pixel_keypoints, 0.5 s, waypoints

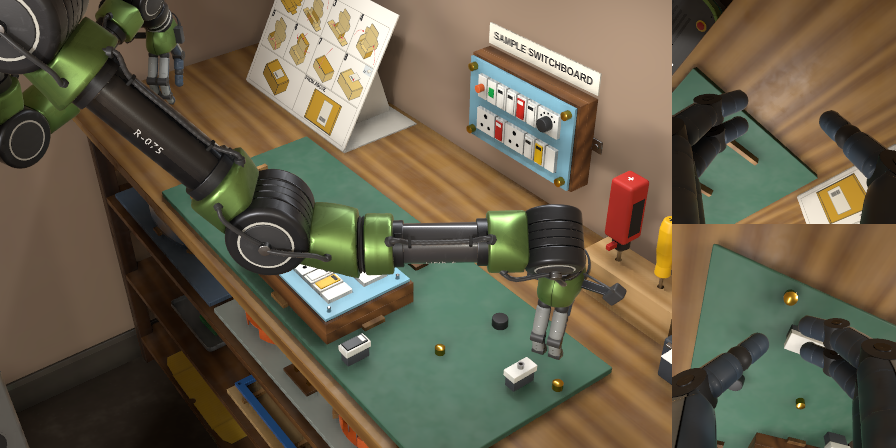R 308 161 1291, 5 80 59, -47 54 -69, 23, tips 0 -21 145, 12 20 147, -12 20 146. L -329 -273 1834, 6 81 59, 23 -58 78, 56, tips 0 37 146, 12 -36 146, -12 -36 147. Base. Camera 1006, -6 -81 -59

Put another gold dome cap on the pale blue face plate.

R733598500732680499717710500t500500500i500500500m500500500 L326213500343282502328311499t500500499i500500500m500500500 B500500500
